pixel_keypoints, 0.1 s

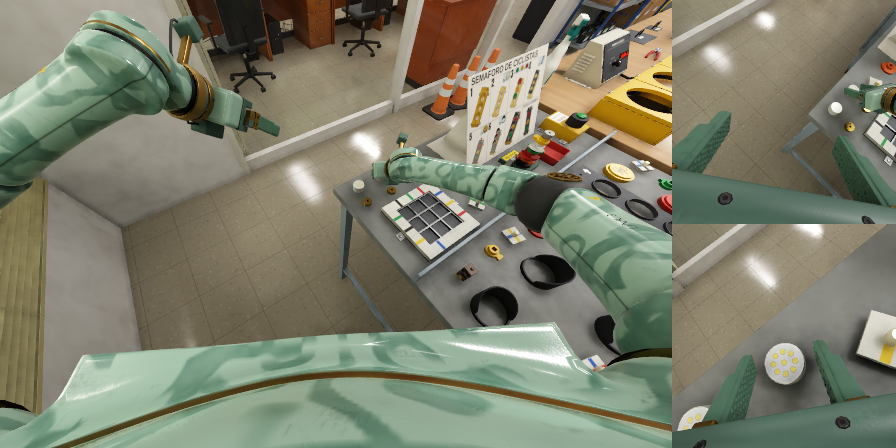R 162 -177 767, -6 -15 99, 100 -6 5, 56. L -169 -199 442, 28 -14 95, 92 34 -22, 98. Base. Camera 586, 0 -53 -85

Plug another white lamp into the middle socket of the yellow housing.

R557417501 L362313500 B500500500
